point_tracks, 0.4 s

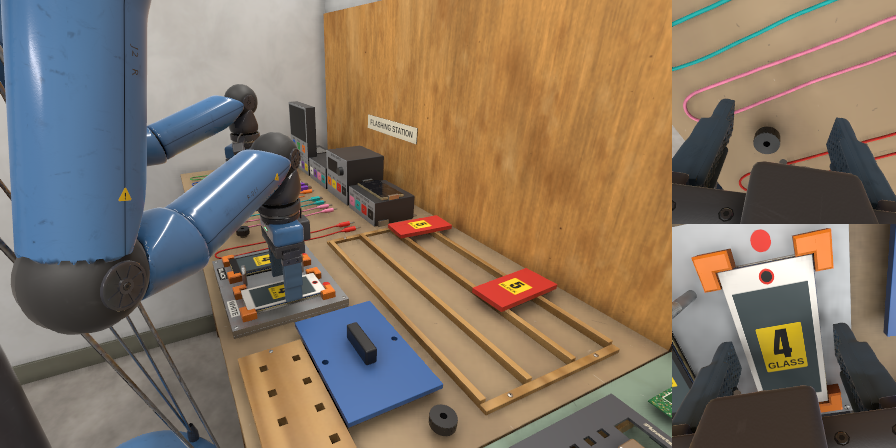R -88 100 679, 3 91 42, 40 37 -84, 76. L -213 -79 972, 2 91 42, 99 4 -14, 76. Base. Camera 405, -2 -91 -42
0: (279.3, 217.7, 0.629)
1: (277.6, 266.8, 0.719)
2: (293.6, 293.8, 0.638)
10: (245.3, 145.1, 0.922)
11: (269.3, 192.5, 0.965)
12: (233.0, 191.4, 0.979)
base: (0.000, 0.000, 0.000)

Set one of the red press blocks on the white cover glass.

0: (339.7, 211.2, 0.625)
1: (330.0, 261.3, 0.715)
2: (353.2, 287.7, 0.635)
10: (245.4, 145.1, 0.922)
11: (269.4, 192.5, 0.965)
12: (233.1, 191.4, 0.979)
